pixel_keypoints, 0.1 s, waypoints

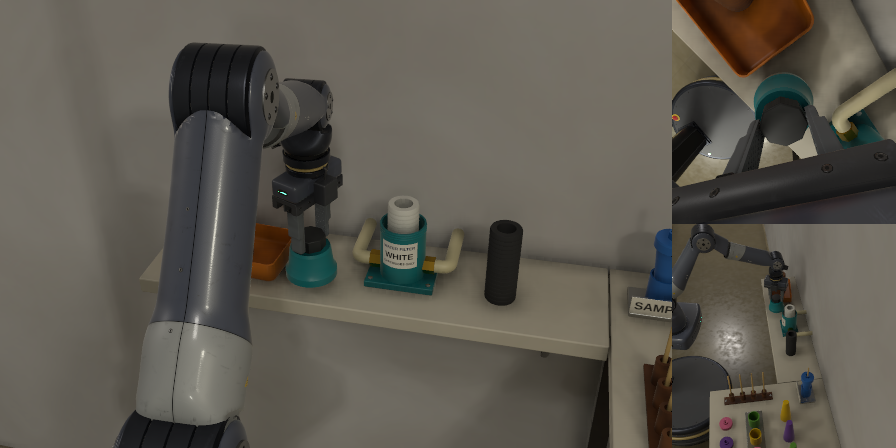R -40 19 1264, 2 84 55, 61 -45 65, 48. Camera 789, -3 -84 -54

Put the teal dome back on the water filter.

R468368476464488477481460477
